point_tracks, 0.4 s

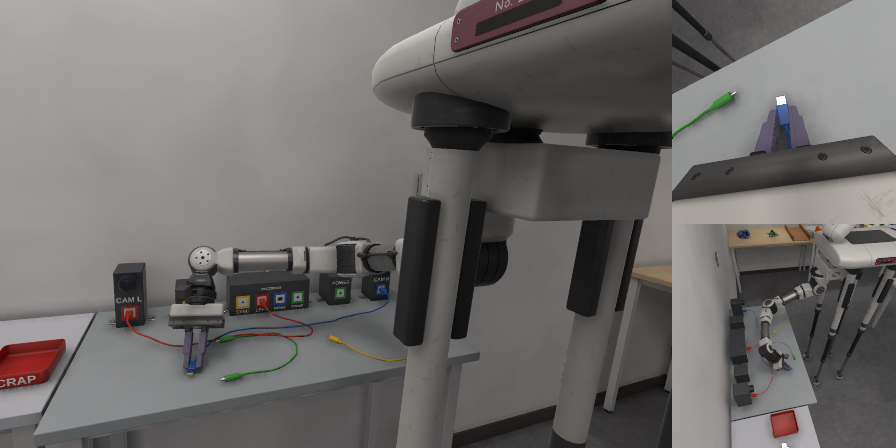R -304 295 788, 4 91 -41, -99 -2 -16, 15. Base. Camera 468, 6 -98 -18
0: (198.5, 304.9, 0.837)
1: (201.0, 361.0, 0.790)
2: (183.9, 361.6, 0.785)
base: (0.000, 0.000, 0.000)

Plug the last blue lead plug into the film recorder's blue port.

0: (202.5, 292.7, 0.835)
1: (198.6, 348.5, 0.786)
2: (189.0, 348.4, 0.785)
